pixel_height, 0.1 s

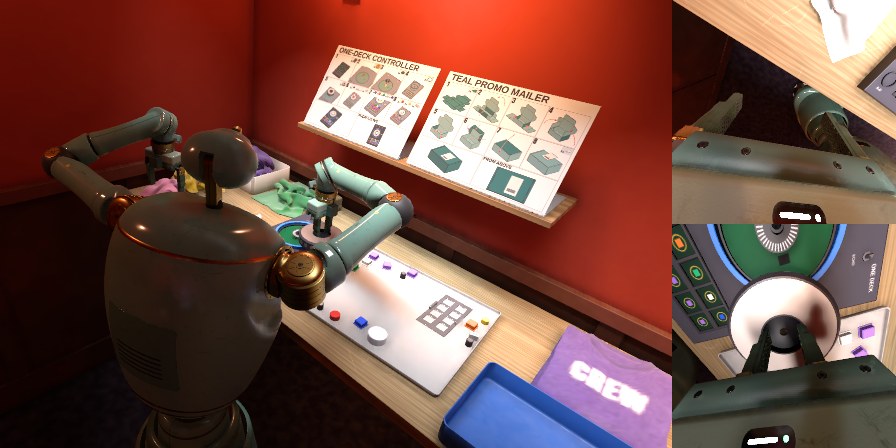R 32 703 1186, 0 100 -1, 70 1 71, 38. L -480 627 1256, -1 100 0, 91 1 -42, 110. Base. Camera 826, 5 49 87, 99 -11 0

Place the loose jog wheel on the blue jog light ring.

R312222128501500500513 L165185199500500500500 B500500500
